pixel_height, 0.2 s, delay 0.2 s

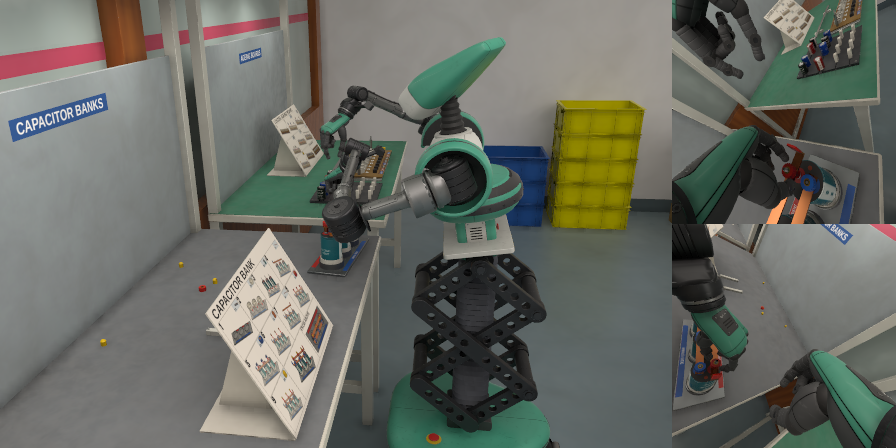R -21 503 1985, -2 100 -1, -86 -2 -50, 17, tips 15 25 124, 15 69 126, 6 44 74, -10 40 66, -21 39 59. L 7 626 1856, 1 100 1, 57 0 -82, 12, tips 11 -29 124, 19 -69 125, 7 -44 70, -9 -41 62, -22 -40 56. Base. Camera 784, -1 36 93, 100 3 0

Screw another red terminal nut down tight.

R333154281500500500501t500500500i500500500m500500500r500500500l500501500 L342200158500500500488t502484496i499517497m500500500r500500500l500500500 B500500500
